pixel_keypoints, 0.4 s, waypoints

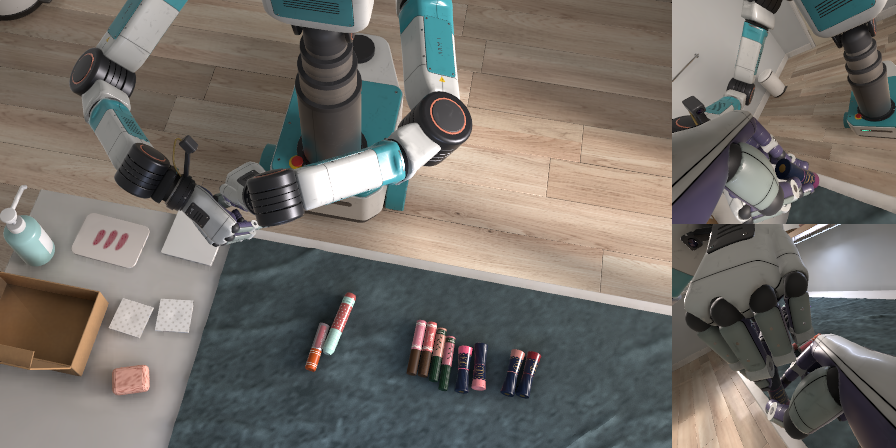R -129 -10 1388, 77 0 64, 36 82 -44, 1, tips 17 30 122, 17 60 122, 7 33 70, -8 29 64, -17 31 56. L -128 -33 1350, 3 46 89, 57 72 -39, 3, tips 15 -30 122, 17 -61 122, 6 -35 84, -8 -31 75, -17 -31 67. Camera 1326, -3 -46 -89

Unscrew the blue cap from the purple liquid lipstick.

R364479505425484500427496501t502518493i502482494m500500500r500500499l501500501 L416415499428474501421465498t502481493i502518494m500502494r500502494l502501494
